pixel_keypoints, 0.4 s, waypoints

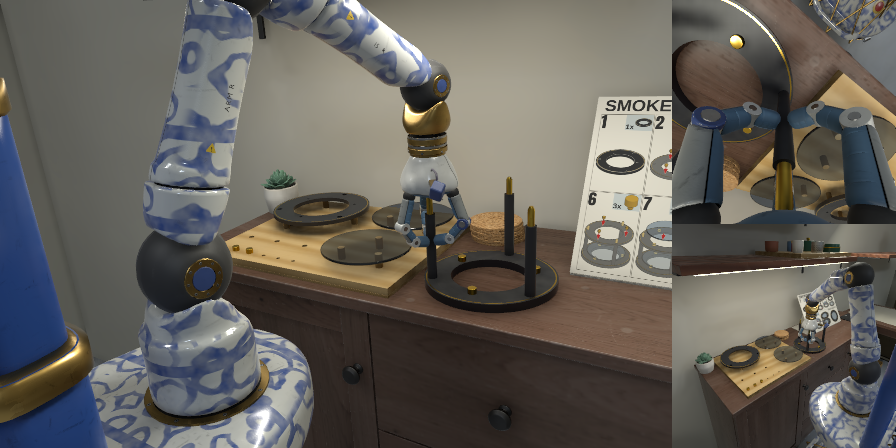R 153 32 952, 9 94 33, -86 -10 50, 10, tips 0 -13 132, 11 6 132, -12 7 132. Base. Camera 431, -9 -94 -33

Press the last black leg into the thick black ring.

R591435506605544503583540508t500525477i469482461m530481460 B500500500
